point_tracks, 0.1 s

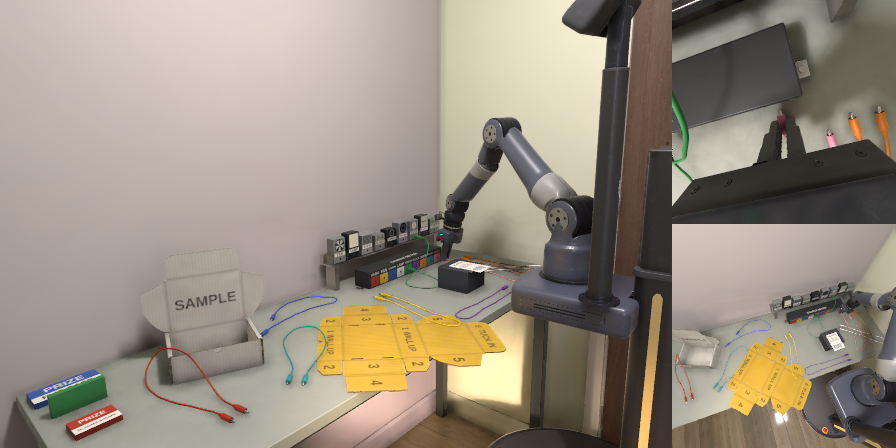R 424 129 1863, -13 93 36, 71 -17 68, 10. Base. Camera 549, -4 -98 -20
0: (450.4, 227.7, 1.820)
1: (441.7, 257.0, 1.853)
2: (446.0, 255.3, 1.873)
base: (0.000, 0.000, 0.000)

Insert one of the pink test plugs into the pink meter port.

0: (450.0, 227.8, 1.823)
1: (442.0, 256.7, 1.859)
2: (444.9, 255.6, 1.873)
